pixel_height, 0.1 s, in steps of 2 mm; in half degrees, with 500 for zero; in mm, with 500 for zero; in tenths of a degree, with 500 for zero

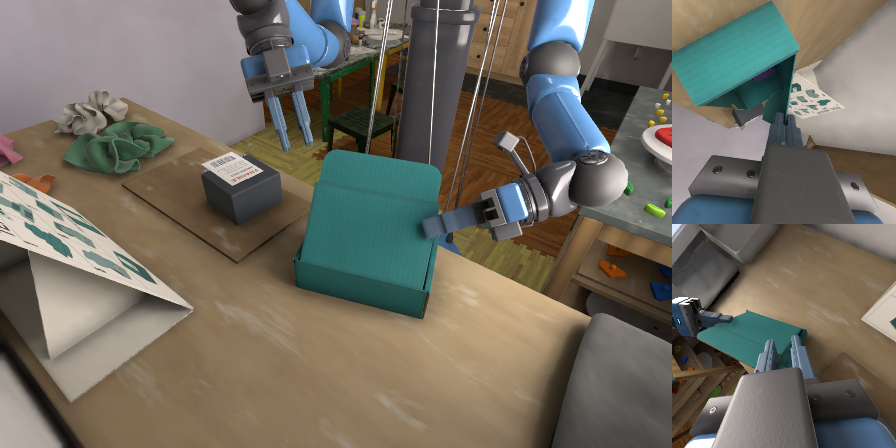R -55 265 510, 27 75 -61, -96 16 -24, 23. L 146 369 437, -92 38 -1, -26 -64 -72, 4. Base. Camera 1286, 1 64 77, 100 -1 0

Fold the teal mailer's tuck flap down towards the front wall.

R327141512521525489500 L431227458500500500496 B500500500
